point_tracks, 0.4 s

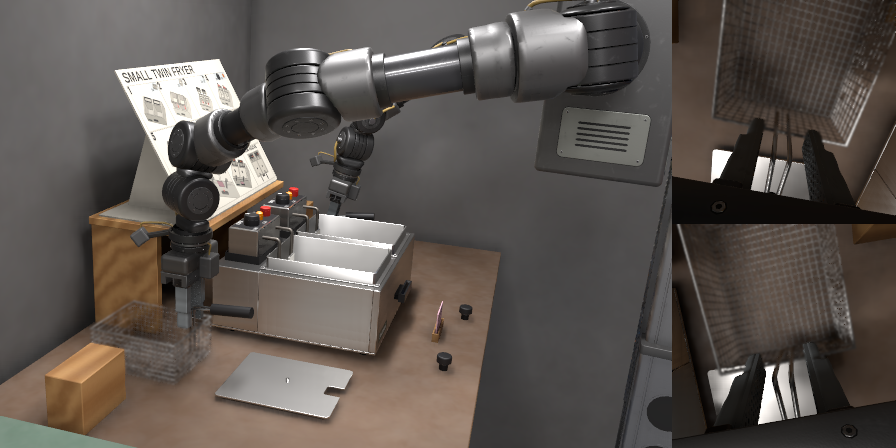R -15 -5 1757, -29 90 32, 19 -27 94, 34. L -244 153 1181, -6 96 29, 30 -26 92, 34. Base. Camera 1378, 6 -96 -29
0: (343.3, 176.5, 1.719)
1: (327.0, 223.8, 1.731)
2: (331.3, 217.9, 1.783)
10: (189.6, 246.6, 1.146)
11: (197.2, 308.4, 1.206)
12: (181.5, 320.5, 1.156)
base: (0.000, 0.000, 0.000)

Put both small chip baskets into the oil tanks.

0: (343.3, 178.1, 1.720)
1: (326.8, 225.3, 1.733)
2: (331.1, 219.4, 1.784)
10: (190.3, 249.1, 1.147)
11: (197.6, 310.6, 1.207)
12: (181.8, 322.8, 1.157)
